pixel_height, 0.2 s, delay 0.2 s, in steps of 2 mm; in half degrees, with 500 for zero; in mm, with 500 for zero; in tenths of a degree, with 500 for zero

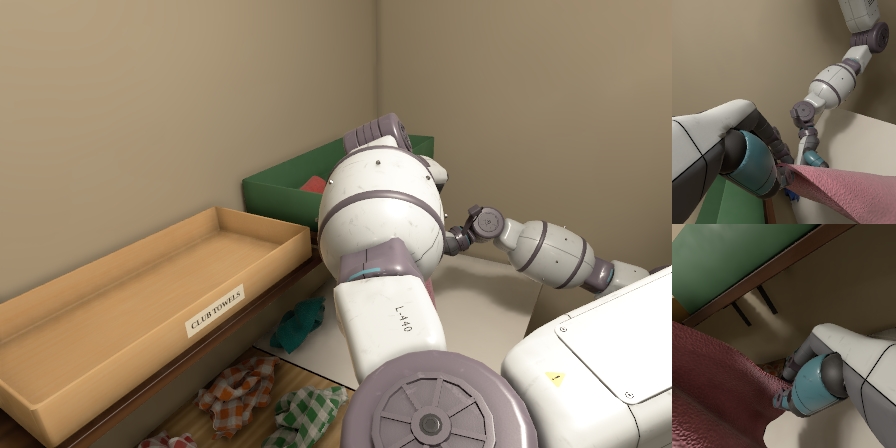R 131 546 873, -51 47 -71, -82 -1 58, 0, tips 22 48 154, 30 67 156, 6 64 154. L 136 339 782, -9 88 47, -76 24 -60, 0, tips 23 -49 152, 30 -68 154, 6 -67 153. Base. Camera 1518, -2 41 91, 100 5 0

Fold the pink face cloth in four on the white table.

R408265495519499489500t501517494i499487495m501496498 L406221581498500492500t500492497i499508497m500500499 B500500500
